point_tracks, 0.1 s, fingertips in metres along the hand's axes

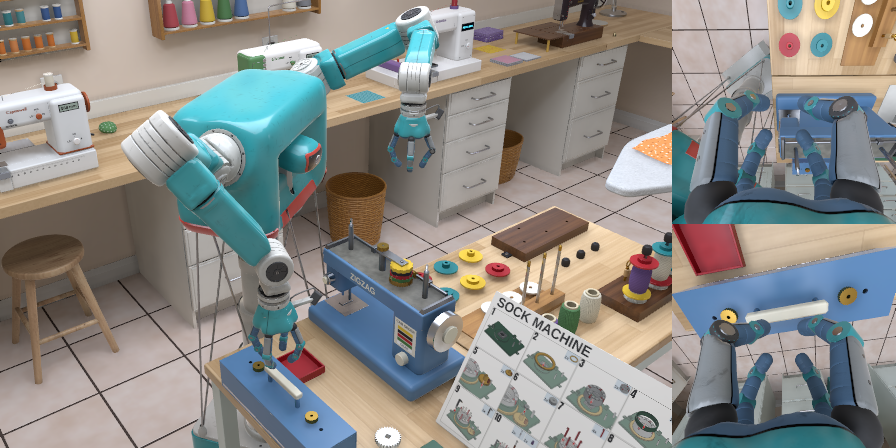R -115 256 1360, 1 87 48, -29 47 -84, 40, tips 0 -27 123, 27 0 123, 0 27 123, -27 0 123. L 183 -150 1698, 1 87 49, 99 6 -12, 41, tips 0 27 123, 28 0 124, 0 -27 123, -28 0 123. Base. Camera 1058, 0 -87 -49
0: (273.4, 303.4, 1.302)
1: (281.9, 344.1, 1.385)
2: (271.0, 363.2, 1.335)
3 thumb: (0.000, -0.027, 0.123)
4 index: (0.027, 0.000, 0.123)
5 middle: (0.000, 0.027, 0.123)
6 ring: (-0.027, 0.000, 0.123)
10: (411.8, 115.2, 1.640)
11: (422.1, 162.3, 1.695)
12: (397.0, 161.1, 1.702)
13 thumb: (0.000, 0.027, 0.123)
14 index: (0.028, 0.000, 0.124)
15 middle: (0.000, -0.027, 0.123)
16 ring: (-0.028, 0.000, 0.123)
base: (0.000, 0.000, 0.000)

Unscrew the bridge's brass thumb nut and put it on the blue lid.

0: (267.6, 289.6, 1.287)
1: (278.8, 332.1, 1.369)
2: (262.8, 350.0, 1.321)
5 middle: (0.000, 0.027, 0.122)
10: (412.1, 115.3, 1.640)
11: (422.4, 162.4, 1.695)
12: (397.3, 161.1, 1.702)
13 thumb: (0.000, 0.028, 0.123)
